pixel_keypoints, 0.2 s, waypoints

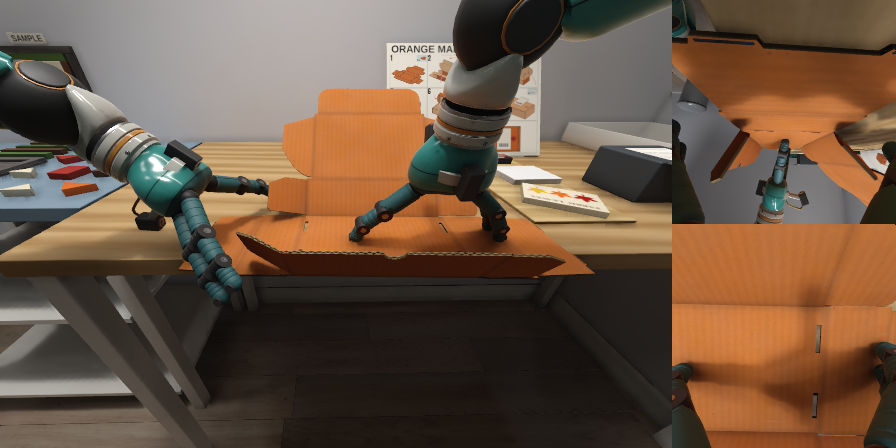R 125 19 340, 0 71 70, 100 -4 4, 126, tips 0 -98 130, 12 94 134, -12 97 132. L -95 11 317, 77 53 36, -1 -55 83, 126, tips 0 102 126, 12 -102 129, -12 -102 129. Base. Head 0 32. Camera 997, 0 -85 -53

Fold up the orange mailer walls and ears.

R617421522538534509637525521t500510507i500500500m500491505 L345428519445470512419569517t500500500i500500500m500500500 B500500500
